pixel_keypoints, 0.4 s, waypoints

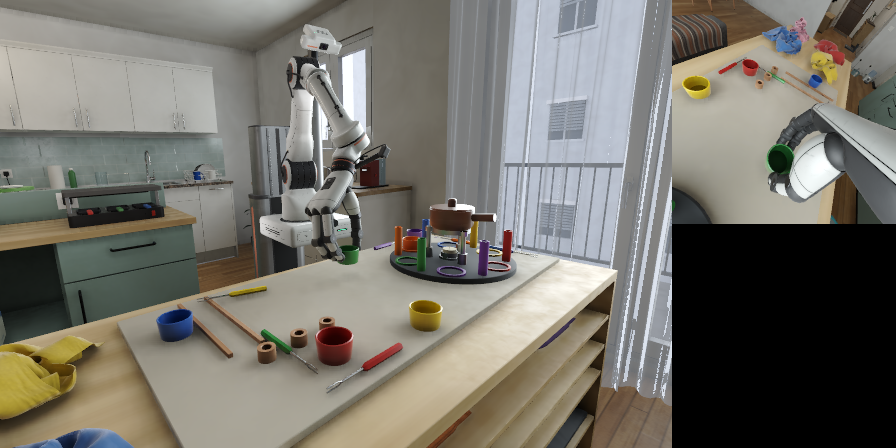R 26 61 839, 26 95 18, -70 32 -65, 49, tips 21 32 176, 34 102 178, 9 101 178, -14 61 79, -31 60 72. Base. Camera 315, -3 -98 -20

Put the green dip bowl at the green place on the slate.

R537464547552523550544536557t501511498i500493499m500495499r500500500l501499500 B500500500
